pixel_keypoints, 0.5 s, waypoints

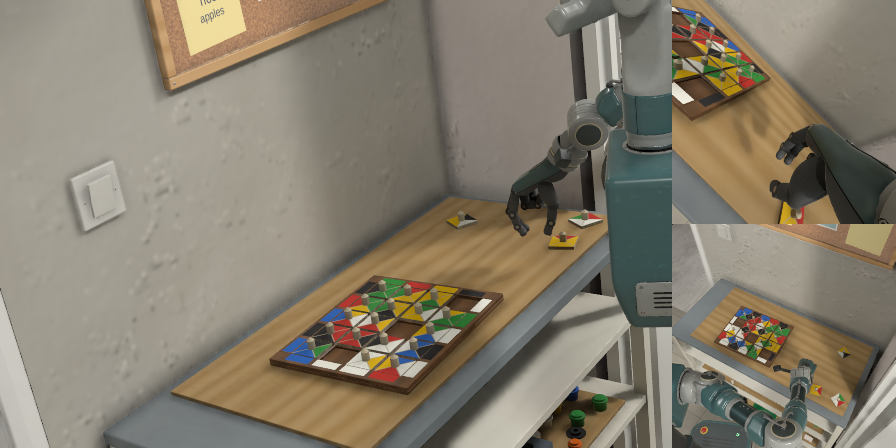R 370 7 1942, 15 92 37, -89 -4 46, 29, tips 15 25 125, 24 68 125, 7 69 125, -10 40 66, -22 39 60. Base. Camera 1691, -16 -92 -37

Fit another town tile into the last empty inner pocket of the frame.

R718401528733492525711486530t500500500i500500500m500500500r500500499l500500500 B499500500
